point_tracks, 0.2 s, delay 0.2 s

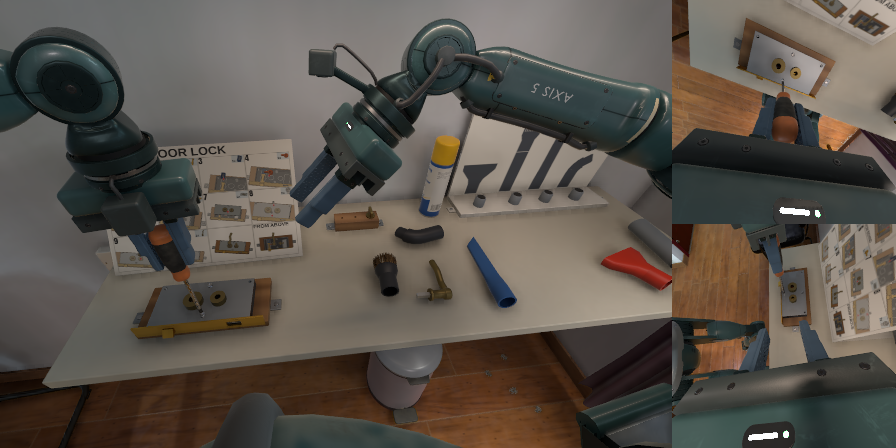R -40 -26 359, -67 66 35, -25 -64 73, 43. L -208 41 364, 0 75 66, 96 -17 20, 25. Base. Head -14 41. Camera 442, 0 -75 -66
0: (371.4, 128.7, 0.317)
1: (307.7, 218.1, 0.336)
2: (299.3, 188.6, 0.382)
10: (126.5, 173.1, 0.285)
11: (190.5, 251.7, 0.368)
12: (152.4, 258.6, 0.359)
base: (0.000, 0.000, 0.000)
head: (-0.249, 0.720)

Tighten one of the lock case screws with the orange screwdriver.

0: (371.3, 129.2, 0.318)
1: (307.7, 218.5, 0.337)
2: (299.2, 188.9, 0.382)
10: (125.2, 172.6, 0.285)
11: (176.7, 248.7, 0.372)
12: (164.6, 259.6, 0.358)
